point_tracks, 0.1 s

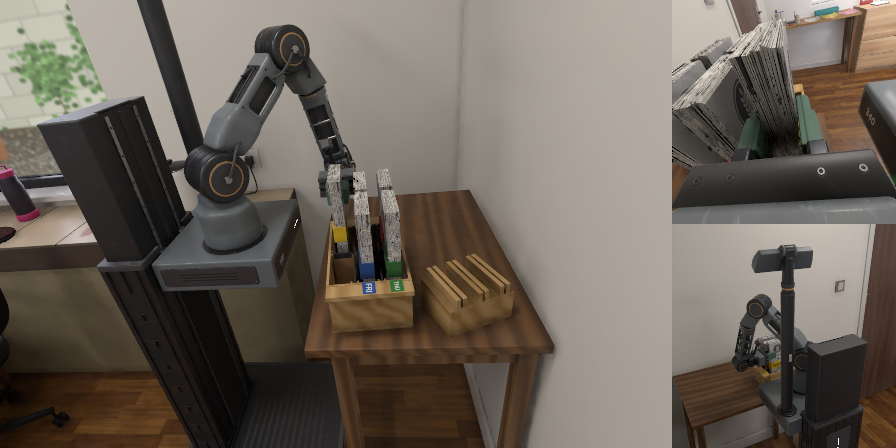R 4 -68 883, -2 50 -87, -99 9 8, 27. Base. Camera 606, -12 -87 -49
0: (337.4, 175.1, 0.987)
1: (346.5, 193.6, 0.881)
2: (326.7, 195.5, 0.885)
base: (0.000, 0.000, 0.000)

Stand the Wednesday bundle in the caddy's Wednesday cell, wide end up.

0: (337.9, 181.8, 0.998)
1: (345.8, 201.1, 0.892)
2: (328.7, 202.7, 0.895)
